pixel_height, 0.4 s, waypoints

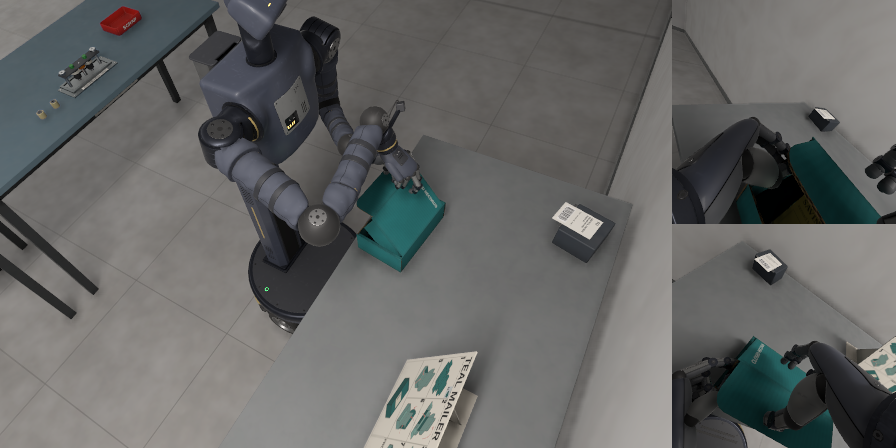R 80 1048 869, -13 98 16, 79 21 -58, 75, tips 15 1 124, 24 92 125, 6 92 125, -10 40 66, -21 39 60. L 129 1134 938, 53 42 -74, -81 0 -58, 0, tips 16 -38 124, 23 -51 124, 4 -50 123, -10 -43 56, -22 -42 51. Base. Camera 1255, -8 82 57, 100 10 0

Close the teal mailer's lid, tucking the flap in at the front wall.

R396182187499502499499t500501500i500500500m500500500r500500500l500500500 L413178121500500500500t499496498i500501499m500502499r500500500l500500500 B500500500
